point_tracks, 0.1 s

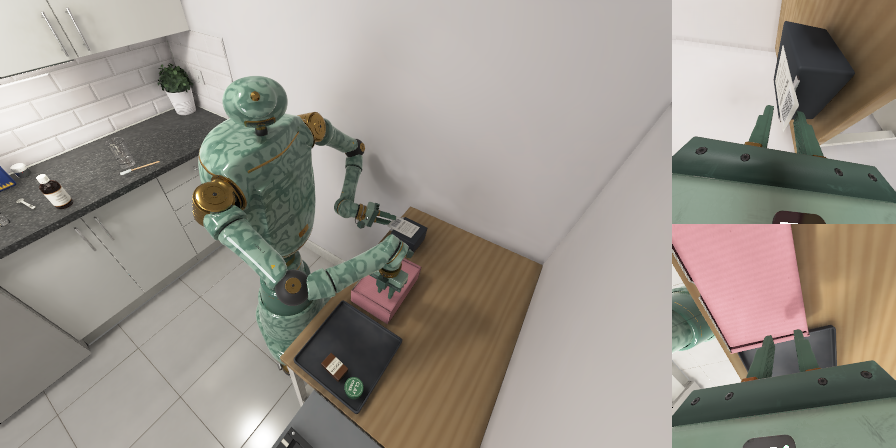R 163 223 998, 3 71 70, 79 41 -45, 28. L 238 -16 1300, 96 25 7, -21 57 79, 30. Base. Camera 1003, -1 -70 -71
0: (388.0, 268.7, 0.913)
1: (378.4, 287.0, 1.009)
2: (391.0, 294.5, 0.987)
10: (363.7, 212.1, 1.292)
11: (388.6, 222.7, 1.319)
12: (392.7, 215.9, 1.280)
base: (0.000, 0.000, 0.000)

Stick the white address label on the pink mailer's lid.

0: (387.9, 268.8, 0.913)
1: (378.3, 287.0, 1.008)
2: (390.9, 294.5, 0.986)
10: (363.8, 212.1, 1.291)
11: (389.9, 220.6, 1.307)
12: (391.5, 217.9, 1.291)
